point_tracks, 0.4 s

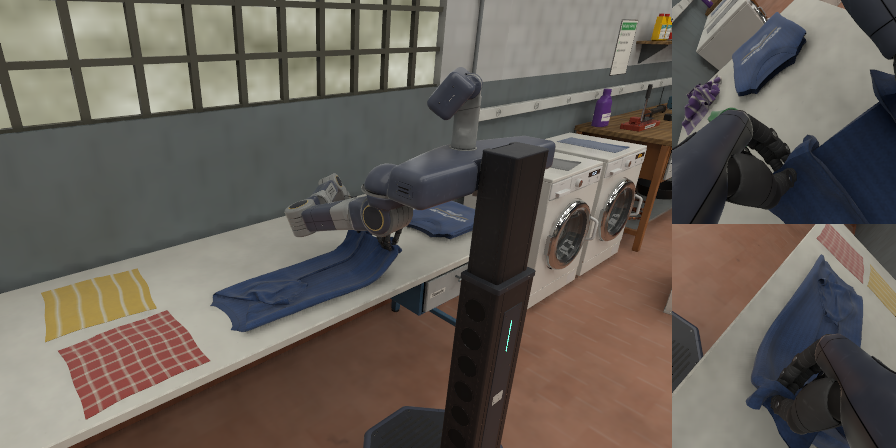R 198 77 1614, 5 90 43, -78 30 -55, 4, tips 15 41 123, 18 60 126, 3 59 126, -13 54 123, -28 55 110. L 88 22 1741, 4 90 43, -79 29 -54, 1, tips 16 -44 122, 21 -60 125, 4 -59 125, -13 -54 122, -28 -56 109. Base. Camera 1611, 0 -92 -40
0: (391.2, 213.9, 1.563)
1: (393.5, 243.8, 1.621)
2: (388.6, 246.1, 1.607)
3: (0.015, 0.041, 0.123)
4: (0.018, 0.060, 0.126)
5: (0.003, 0.059, 0.126)
6: (-0.013, 0.054, 0.123)
7: (-0.028, 0.055, 0.110)
10: (357.6, 199.6, 1.690)
11: (356.2, 229.6, 1.736)
12: (360.3, 228.0, 1.747)
13: (0.016, -0.044, 0.122)
14: (0.021, -0.060, 0.125)
15: (0.004, -0.059, 0.125)
16: (-0.013, -0.054, 0.122)
17: (-0.028, -0.056, 0.109)
base: (0.000, 0.000, 0.000)

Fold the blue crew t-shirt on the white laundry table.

0: (385.2, 205.6, 1.533)
1: (388.2, 236.1, 1.592)
2: (384.0, 238.1, 1.581)
3: (0.019, 0.070, 0.108)
4: (0.020, 0.038, 0.117)
5: (0.004, 0.048, 0.121)
6: (-0.012, 0.052, 0.122)
7: (-0.028, 0.054, 0.110)
10: (351.4, 191.6, 1.660)
11: (351.2, 222.0, 1.708)
12: (355.2, 220.3, 1.719)
13: (0.019, -0.070, 0.108)
14: (0.020, -0.040, 0.117)
15: (0.005, -0.049, 0.121)
16: (-0.013, -0.053, 0.122)
17: (-0.028, -0.055, 0.109)
